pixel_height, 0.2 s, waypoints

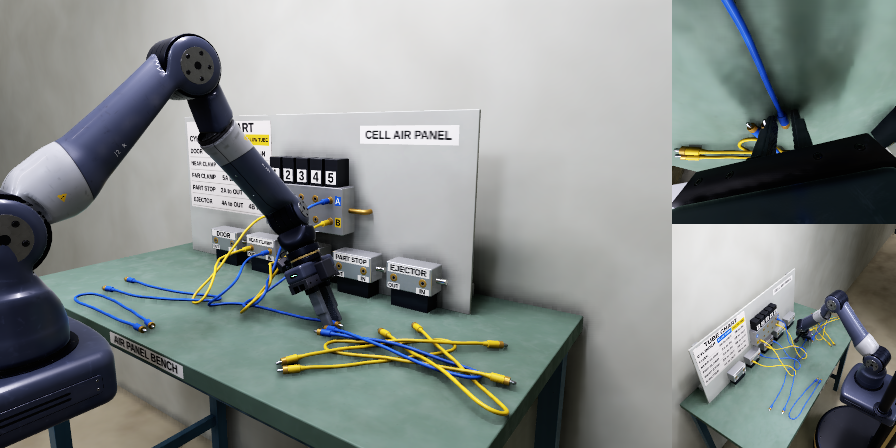R -12 374 915, 38 89 -24, 52 1 85, 22. Base. Camera 390, 0 20 98, 100 1 0

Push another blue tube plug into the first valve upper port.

R330318016 B500500500
